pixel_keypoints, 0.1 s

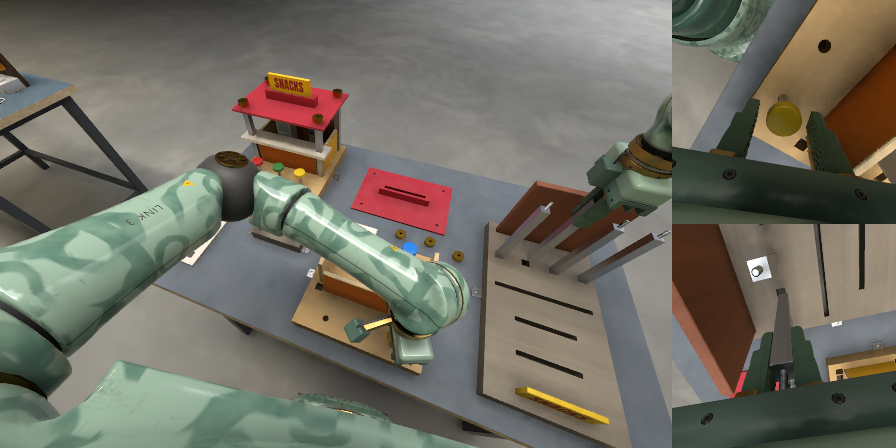R 452 -14 472, 0 60 80, -36 75 -56, 15. L 109 210 475, 0 60 80, -2 -80 60, 48. Base. Camera 583, 0 -60 -80

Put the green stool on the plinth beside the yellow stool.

R811401413742479423744491439 L573627448 B500500500
